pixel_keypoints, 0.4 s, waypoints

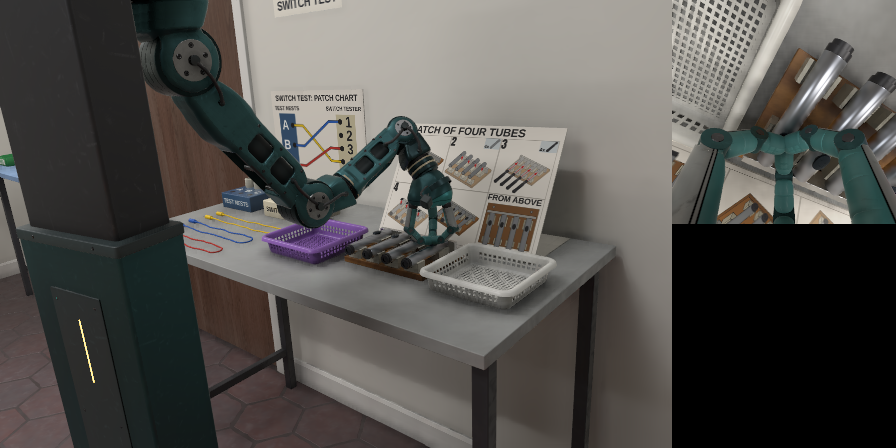R 207 43 1202, 9 95 30, -72 -14 67, 0, tips 0 -6 136, 6 3 137, -6 4 136. Base. Camera 458, -8 -95 -29

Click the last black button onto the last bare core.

R591443501601526494585521507t500521482i473485470m526485471 B500500500
